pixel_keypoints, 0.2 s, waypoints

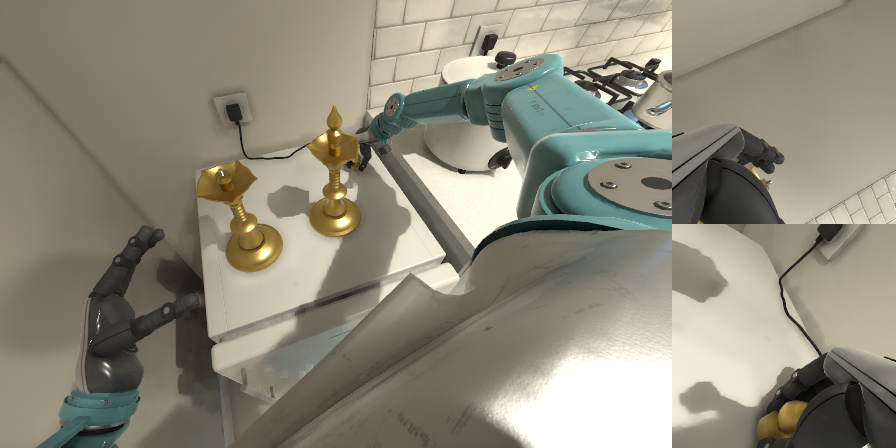R 58 -177 813, 0 59 80, -86 -41 31, 20, tips 16 28 124, 24 63 125, 6 63 126. L -197 50 316, 69 -71 10, 67 59 -44, 96, tips 15 12 123, 21 -106 124, 4 -106 125. Base. Head -43 53. Camera 562, 0 -60 -80

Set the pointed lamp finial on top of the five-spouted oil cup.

R520354497521410500514405495t501511497i499495499m500494498 B500500500 E500500
